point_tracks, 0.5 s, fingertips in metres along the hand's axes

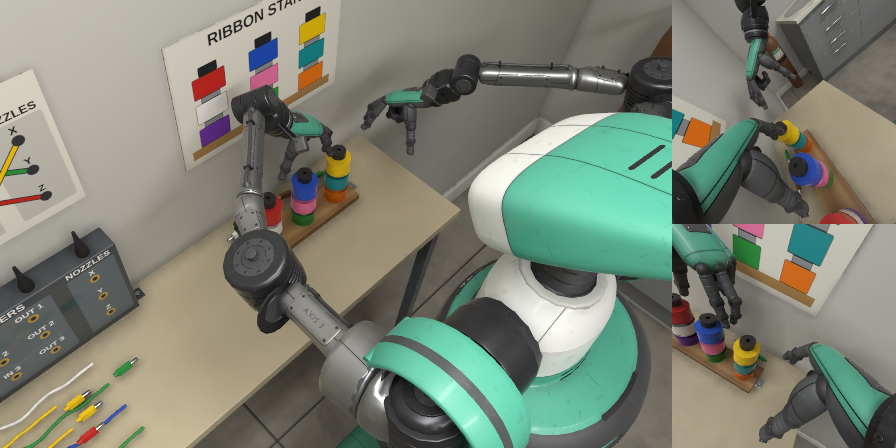R 113 -190 1284, -25 76 61, -77 -53 35, 96, tips 15 -13 123, 24 105 125, 6 106 126, -9 40 66, -21 39 60. L -62 -125 1197, -7 61 79, -75 49 -44, 96, tips 15 12 123, 24 -106 124, 6 -106 125, -10 -40 66, -22 -39 59. Base. Camera 1081, 7 -60 -80
0: (404.8, 85.7, 1.212)
1: (408.9, 148.4, 1.264)
2: (365.9, 122.7, 1.305)
3 thumb: (0.015, -0.013, 0.123)
4 index: (0.024, 0.105, 0.125)
5 middle: (0.006, 0.106, 0.126)
6 ring: (-0.009, 0.040, 0.066)
7 little: (-0.021, 0.039, 0.060)
10: (306.3, 116.4, 1.102)
11: (281.7, 173.9, 1.171)
12: (326.2, 148.5, 1.222)
13 thumb: (0.015, 0.012, 0.123)
14 index: (0.024, -0.106, 0.124)
15 middle: (0.006, -0.106, 0.125)
16 ring: (-0.010, -0.040, 0.066)
17 little: (-0.022, -0.039, 0.059)
base: (0.000, 0.000, 0.000)

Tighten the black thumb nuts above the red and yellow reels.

0: (404.3, 75.0, 1.188)
1: (408.3, 137.3, 1.245)
2: (366.5, 115.2, 1.277)
3 thumb: (0.015, 0.000, 0.125)
4 index: (0.024, 0.096, 0.126)
5 middle: (0.006, 0.098, 0.126)
6 ring: (-0.009, 0.040, 0.067)
10: (303.7, 117.1, 1.098)
11: (285.7, 174.5, 1.169)
12: (317.8, 149.5, 1.217)
13 thumb: (0.015, -0.001, 0.124)
14 index: (0.024, -0.090, 0.125)
15 middle: (0.006, -0.091, 0.125)
